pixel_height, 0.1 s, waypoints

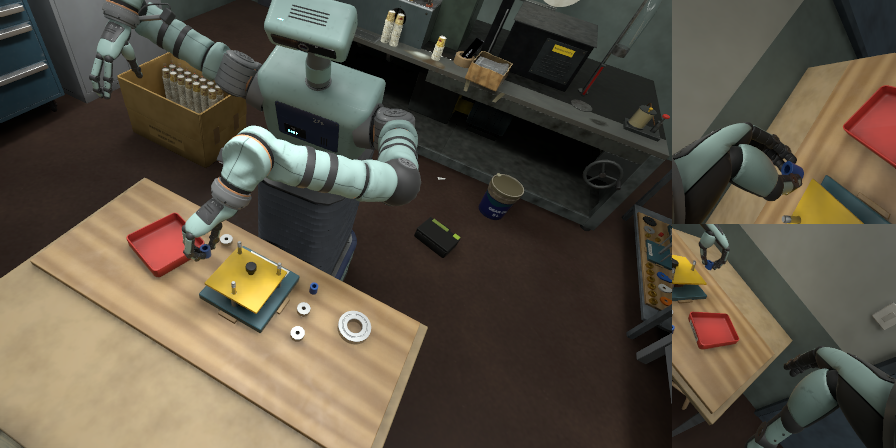R -379 476 757, 0 100 0, -36 0 -93, 81, tips 13 -10 103, 18 89 104, 3 90 105. L -146 579 426, 1 100 0, 69 0 72, 11, tips 13 -28 104, 20 -51 105, 5 -52 105. Base. Camera 740, 12 74 66, 99 -16 0

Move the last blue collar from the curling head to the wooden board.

R122082265500500500500 L194256101500500500489t501491497i499505499m501503499 B500500500
